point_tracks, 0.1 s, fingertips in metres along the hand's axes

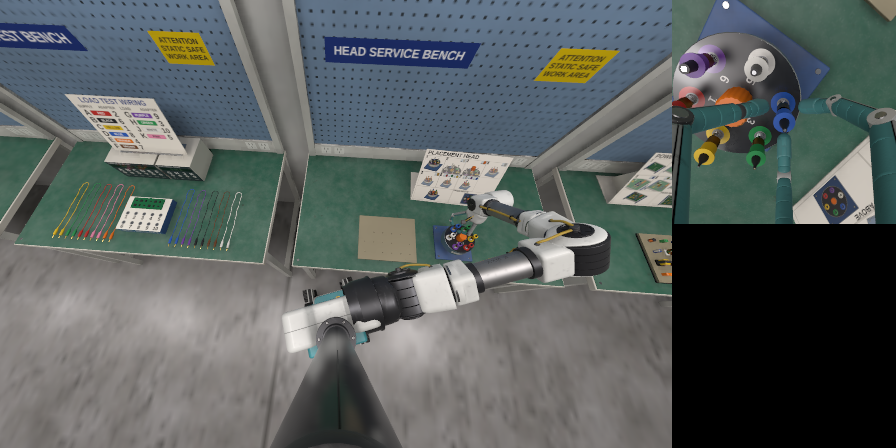R 604 10 1111, 0 33 94, 1 -94 33, 35, tips 0 -24 199, 20 12 200, -21 12 199. Base. Camera 1179, -1 -36 -93
0: (470.6, 216.3, 0.998)
1: (457.8, 230.3, 1.102)
2: (455.9, 219.8, 1.120)
3 thumb: (0.000, -0.024, 0.199)
4 index: (0.020, 0.012, 0.200)
5 middle: (-0.021, 0.012, 0.199)
base: (0.000, 0.000, 0.000)

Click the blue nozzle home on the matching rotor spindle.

0: (471.6, 215.6, 0.991)
1: (458.6, 229.7, 1.095)
2: (456.7, 219.2, 1.113)
3 thumb: (0.000, -0.023, 0.199)
